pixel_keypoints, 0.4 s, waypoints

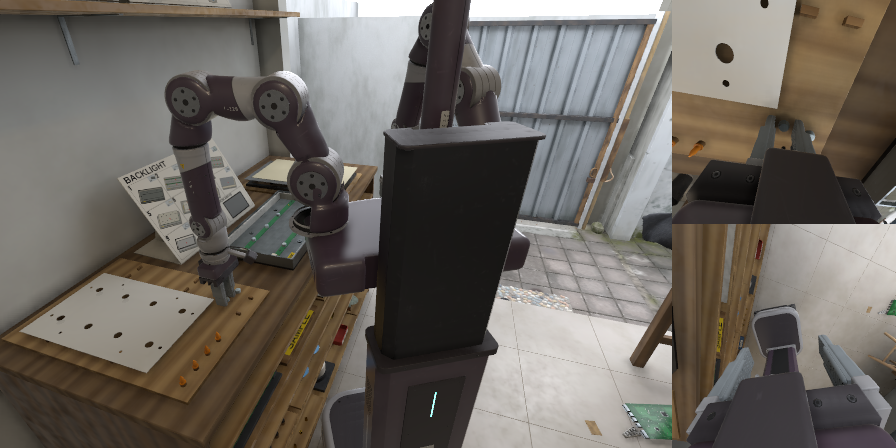R 198 -76 1105, 1 87 50, 98 -11 16, 94. L -287 189 914, 2 87 50, 31 -48 82, 26. Base. Camera 637, -1 -87 -50

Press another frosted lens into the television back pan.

R565408500544465500579460500 L381550500391602489387610512 B500500500
